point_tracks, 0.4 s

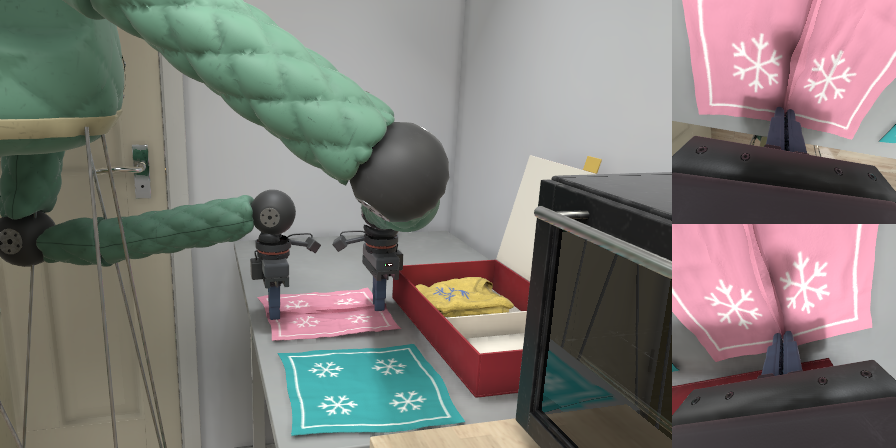R 90 168 1264, -1 96 26, -22 -26 94, 2. L -125 179 1214, -1 97 26, 22 25 -94, 2. Base. Camera 506, 1 -97 -26
0: (379.7, 248.7, 1.232)
1: (379.2, 305.0, 1.254)
2: (376.2, 300.9, 1.275)
10: (272.6, 254.8, 1.183)
11: (274.1, 313.4, 1.204)
12: (272.7, 309.1, 1.225)
base: (0.000, 0.000, 0.000)

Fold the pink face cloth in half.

0: (380.1, 244.8, 1.230)
1: (379.5, 301.3, 1.251)
2: (376.3, 297.0, 1.273)
10: (271.7, 250.3, 1.179)
11: (274.0, 309.1, 1.201)
12: (272.6, 304.5, 1.223)
